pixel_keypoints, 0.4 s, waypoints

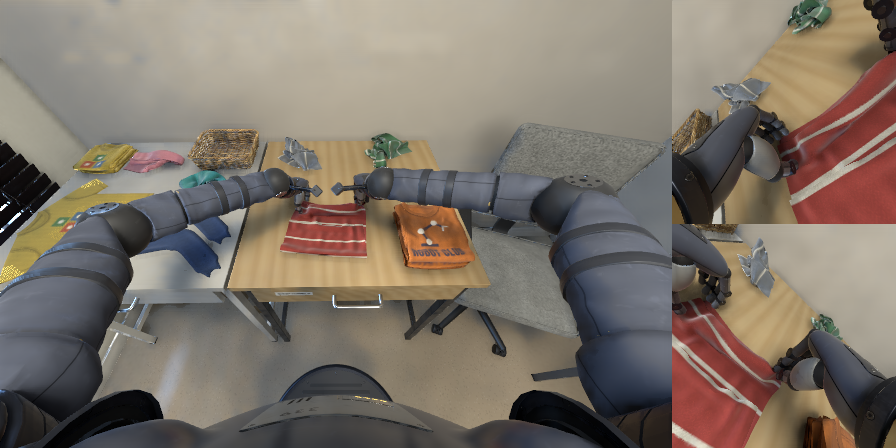R 73 -74 743, -2 53 85, -14 -84 52, 0, tips 13 42 125, 22 50 126, 3 52 126, -12 47 121, -28 49 110. L -113 -68 797, 1 59 81, -22 79 -57, 42, tips 15 -19 124, 21 -75 125, 4 -75 125, -13 -76 122, -27 -77 109. Base. Head 0 52. Camera 1408, 0 -61 -79

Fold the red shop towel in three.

R526424500t507539479i496477489m502488494r500500500l500500500 L462434513464483508470460515t500501500i500499501m500500500r500500500l500500500 B500500500 E499500
